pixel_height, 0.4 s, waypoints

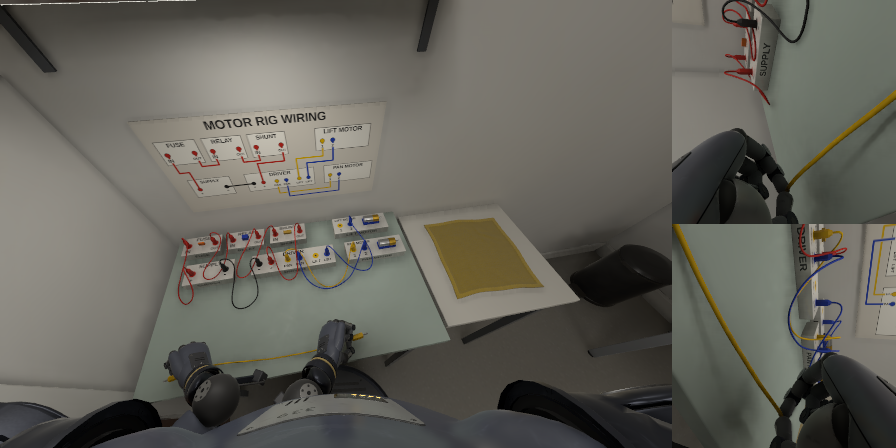R 40 637 131, 68 71 18, -26 0 97, 0, tips 18 39 107, 19 52 108, 6 43 67, -10 40 59, -21 40 54. L -362 639 57, -66 71 -26, 37 0 -93, 0, tips 18 -39 107, 19 -52 109, 7 -44 67, -10 -40 59, -21 -40 54. Base. Camera 676, 0 78 63, 100 0 0

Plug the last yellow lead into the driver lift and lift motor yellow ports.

R350335043499500503501t501508496i502493496m500501498r500501500l500500500 L185367042500501498500t502484491i503514490m500499497r500499498l500499498 B500500500
